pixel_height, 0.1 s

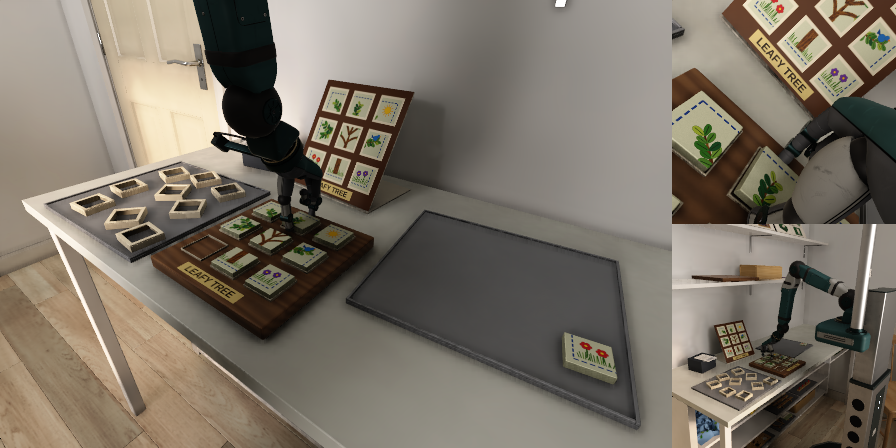R -58 310 563, -3 100 -4, 58 5 81, 30, tips 15 15 124, 15 76 126, 7 44 67. Camera 351, 1 50 87, 100 -2 0

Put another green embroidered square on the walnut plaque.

R300218039504500497484t500505500i500496500m500500500
